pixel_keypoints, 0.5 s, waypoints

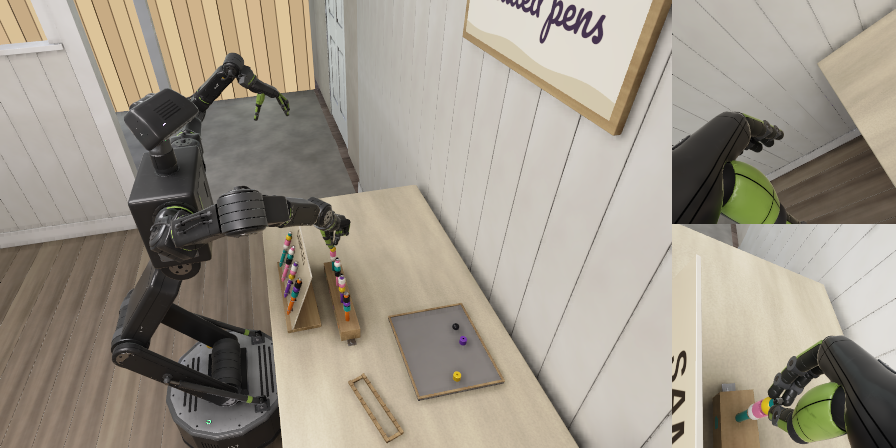R -12 57 1355, 5 78 62, 40 -58 71, 4, tips 14 37 124, 24 55 125, 6 56 125, -10 43 56, -22 42 51. L -241 -408 1654, 5 79 62, -96 21 -20, 96, tips 15 12 123, 21 -106 124, 4 -106 125, -13 -107 122, -28 -104 102. Base. Camera 1035, -5 -79 -62

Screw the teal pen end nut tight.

R493480501494532496496521504t500493500i500508500m500507500r500499501l500500500 L431290500t500500500 B500500500
